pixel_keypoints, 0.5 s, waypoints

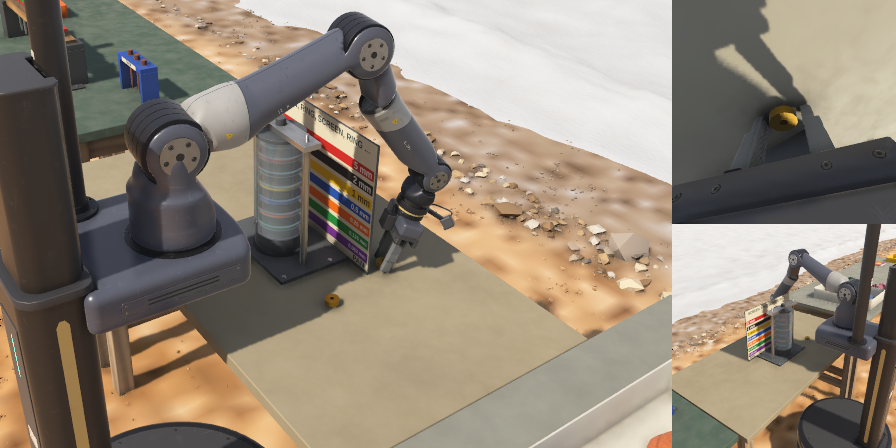R 101 76 1693, -39 81 43, 20 53 -82, 39. Base. Camera 975, 5 -85 -53

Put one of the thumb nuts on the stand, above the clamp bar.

R571475496545536491550552500
